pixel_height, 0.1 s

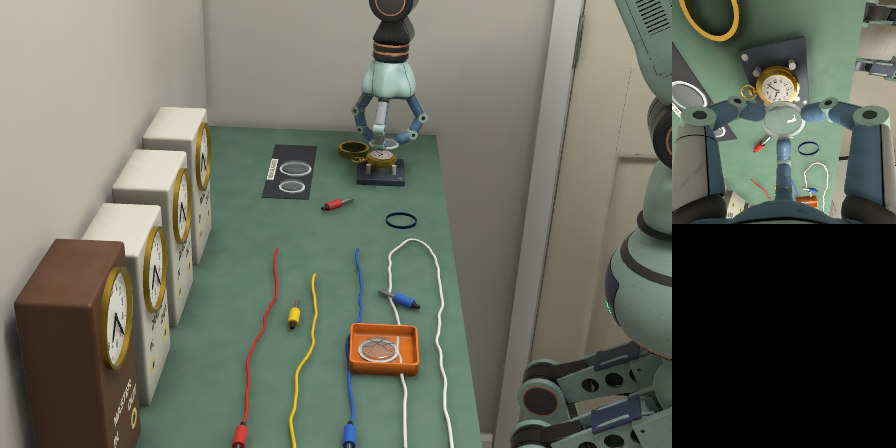R 100 610 1468, -2 100 -7, 73 -3 -69, 43, tips 0 -31 133, 25 14 133, -25 14 133. Base. Camera 678, 1 46 89, 100 -3 0

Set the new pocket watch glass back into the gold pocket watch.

R382146054499505500485t500502499i495497498m503497498 B500500500
